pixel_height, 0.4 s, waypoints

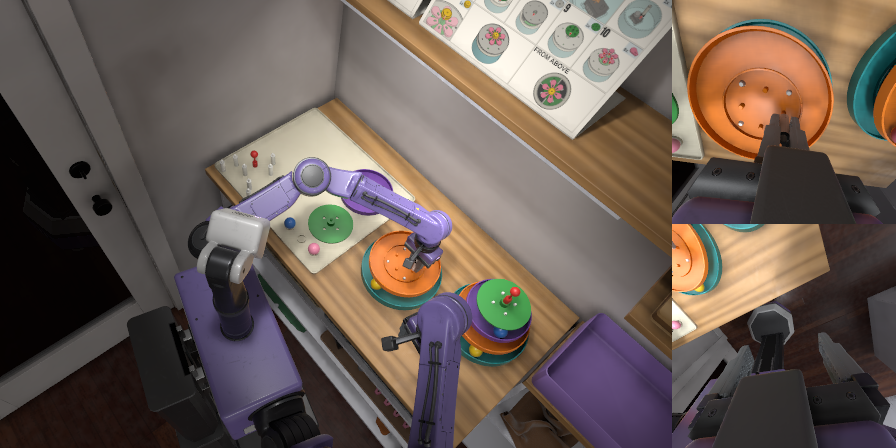R 255 1001 315, 0 100 0, 43 0 -90, 94. L 338 1256 662, 0 100 0, 65 0 -76, 15. Base. Camera 1367, 7 84 53, 100 -8 0

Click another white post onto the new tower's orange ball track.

R417354366 L414265100500500500486
